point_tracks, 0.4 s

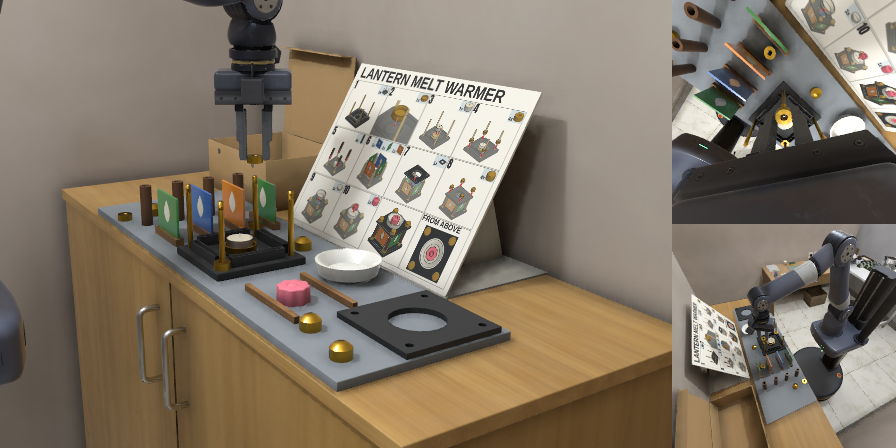R -122 -109 1258, -1 96 28, 100 -1 5, 23. Base. Camera 414, 1 -96 -29
0: (252.3, 69.4, 1.224)
1: (239.4, 150.5, 1.256)
2: (268.2, 150.4, 1.259)
base: (0.000, 0.000, 0.000)

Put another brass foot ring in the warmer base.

0: (252.4, 89.7, 1.233)
1: (243.2, 169.6, 1.266)
2: (265.2, 169.4, 1.268)
